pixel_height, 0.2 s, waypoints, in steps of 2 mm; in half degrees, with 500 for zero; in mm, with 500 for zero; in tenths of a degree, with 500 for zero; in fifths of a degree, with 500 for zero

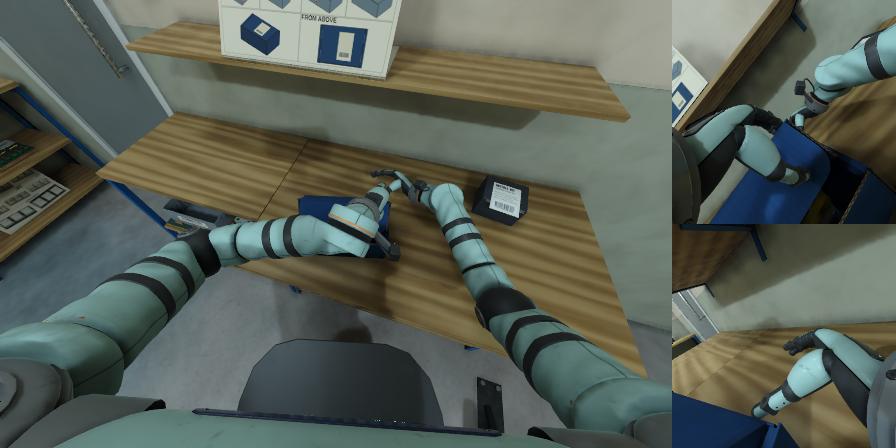R 116 505 487, -93 38 5, 5 0 100, 81, tips 13 -10 103, 18 88 105, 3 90 105. L 95 417 319, 16 93 34, -39 37 -84, 59, tips 13 -3 104, 18 -75 106, 3 -75 105. Base. Head 3 49. Camera 1363, -1 83 56, 100 1 0

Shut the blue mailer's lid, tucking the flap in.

R374184429t500499500i500502500m500500500 L376213466512501494498t500498500i500500500m500500500 B500500500
